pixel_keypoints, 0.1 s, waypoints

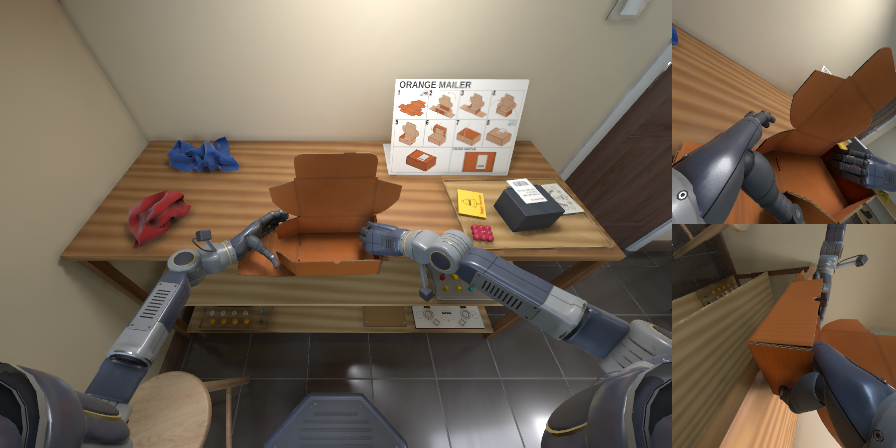R 110 44 719, 1 -11 99, -100 -1 1, 4, tips 10 42 122, 22 60 124, 5 61 125, -12 62 121, -27 62 109. L -131 38 692, 97 16 18, -1 77 -64, 96, tips 15 36 107, 21 -130 107, 4 -130 109, -13 -131 104, -30 -124 85. Base. Head 0 50. Camera 1411, 0 -64 -77

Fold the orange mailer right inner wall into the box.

R546537502542524502537524502t509529485i499487495m499492497r500497499l500498499 L402512495447550496451497497t500500500i500501501m500500501r500500500l500499499 B500500500 E499500
